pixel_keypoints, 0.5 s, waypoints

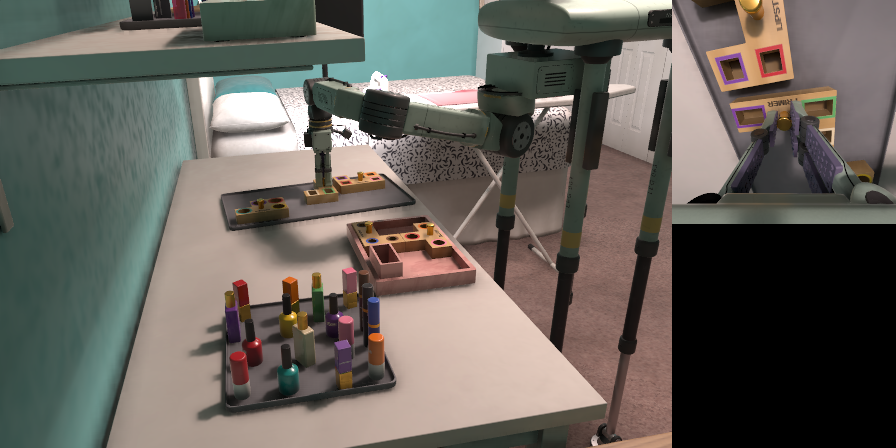R -36 -126 1553, 4 92 40, 10 39 -92, 15. Base. Camera 1344, -4 -92 -39

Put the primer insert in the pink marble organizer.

R484358490486419488487423493 B500500500
